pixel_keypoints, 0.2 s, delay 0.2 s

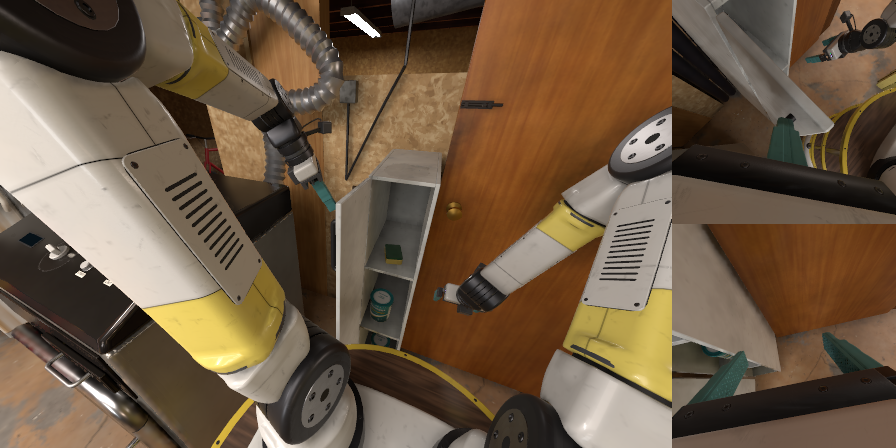R 396 260 744, 22 42 88, 92 20 -33, 110. L -12 -49 587, 45 69 57, 14 57 -81, 0. Camera 1426, 0 -86 -51

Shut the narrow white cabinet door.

R628608500 L496418460518479465516474466
